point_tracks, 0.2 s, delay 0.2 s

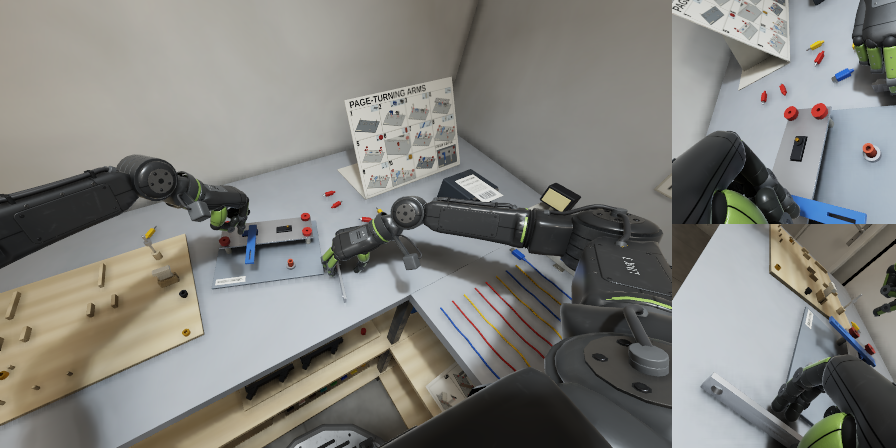R 18 111 665, -17 63 76, -98 0 -21, 46, tips 16 12 125, 24 74 126, 7 74 125, -10 40 66, -21 39 59. L -219 13 615, -1 70 71, -64 54 -54, 0, tips 21 -44 80, 17 -47 124, 6 -43 74, -10 -40 67, -22 -39 60. Base. Head -23 46. Camera 576, 0 -70 -72
0: (352.8, 239.4, 0.574)
1: (355.2, 267.5, 0.672)
2: (329.0, 268.4, 0.658)
3: (0.016, 0.012, 0.125)
4: (0.024, 0.074, 0.126)
5: (0.007, 0.074, 0.125)
6: (-0.010, 0.040, 0.066)
7: (-0.021, 0.039, 0.059)
10: (223.4, 186.8, 0.529)
11: (234.8, 231.2, 0.610)
12: (242.2, 226.4, 0.620)
13: (0.021, -0.044, 0.080)
14: (0.017, -0.047, 0.124)
15: (0.006, -0.043, 0.074)
16: (-0.010, -0.040, 0.067)
17: (-0.022, -0.039, 0.060)
base: (0.000, 0.000, 0.000)
head: (-0.400, 0.798)

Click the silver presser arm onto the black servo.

0: (346.7, 236.2, 0.574)
1: (356.6, 266.8, 0.664)
2: (332.7, 270.1, 0.657)
3: (0.015, 0.019, 0.125)
4: (0.024, 0.073, 0.126)
10: (223.3, 186.8, 0.529)
11: (234.8, 231.2, 0.609)
12: (242.1, 226.3, 0.620)
13: (0.021, -0.045, 0.081)
14: (0.018, -0.048, 0.125)
